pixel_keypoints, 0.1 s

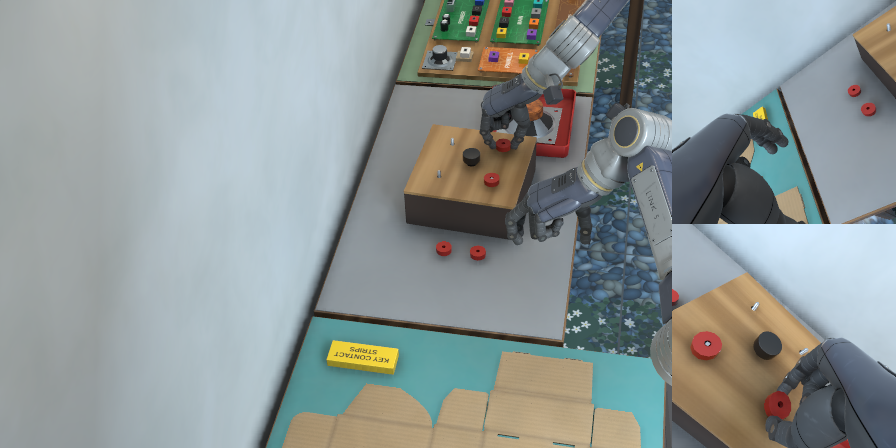R 306 -148 1883, 10 74 67, -98 -5 20, 11, tips 14 28 124, 16 65 125, 7 43 65, -10 41 57, -21 40 52. L 327 17 1561, 10 73 67, 98 4 -20, 84, tips 15 3 125, 24 -96 125, 7 -96 125, -10 -40 66, -21 -39 59. Base. Camera 1288, -10 -73 -67

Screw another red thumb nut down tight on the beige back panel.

R665298499669380498659375500t503511497i502488497m500501498r499500499l500500500 L716425500750518500678513500t500500500i500500500m500500500r500500500l500500500 B500500500
